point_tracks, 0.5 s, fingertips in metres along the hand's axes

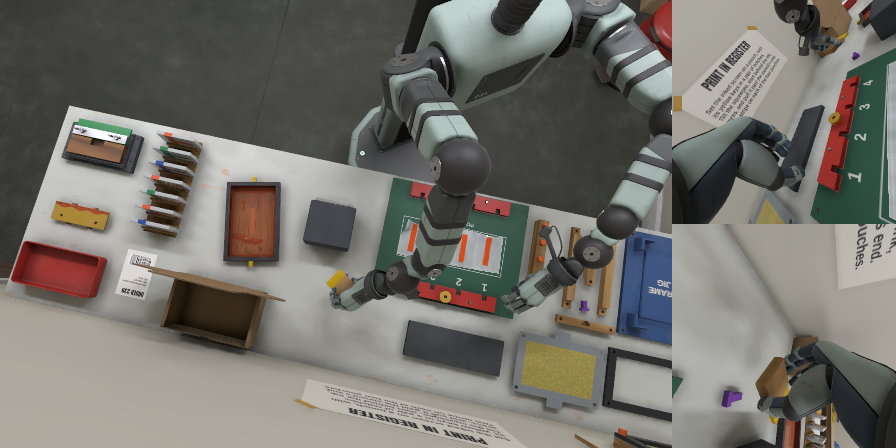R 25 162 998, -32 -15 93, -68 73 -11, 44, tips 13 11 104, 17 67 105, 4 67 105, -11 59 102. L 412 165 955, -21 34 92, 71 -59 38, 24, tips 12 -21 105, 18 -57 105, 4 -57 105, -10 -57 102. Base. Camera 1097, 1 -16 -99
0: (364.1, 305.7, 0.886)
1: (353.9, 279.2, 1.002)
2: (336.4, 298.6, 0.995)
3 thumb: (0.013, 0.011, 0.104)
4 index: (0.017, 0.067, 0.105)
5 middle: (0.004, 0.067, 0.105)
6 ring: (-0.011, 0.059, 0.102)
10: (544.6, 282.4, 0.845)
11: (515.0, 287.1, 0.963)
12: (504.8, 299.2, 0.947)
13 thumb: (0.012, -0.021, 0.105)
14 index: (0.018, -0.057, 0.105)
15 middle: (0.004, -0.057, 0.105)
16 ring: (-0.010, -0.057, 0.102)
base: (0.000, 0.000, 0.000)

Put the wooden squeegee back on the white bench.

0: (327.8, 314.9, 0.915)
1: (329.7, 285.7, 1.028)
2: (311.4, 291.6, 1.024)
3 thumb: (0.015, 0.042, 0.096)
4 index: (0.016, 0.049, 0.102)
5 middle: (0.004, 0.054, 0.102)
6 ring: (-0.011, 0.058, 0.101)
10: (544.5, 282.4, 0.845)
11: (514.9, 287.1, 0.963)
12: (504.7, 299.1, 0.947)
14 index: (0.017, -0.057, 0.105)
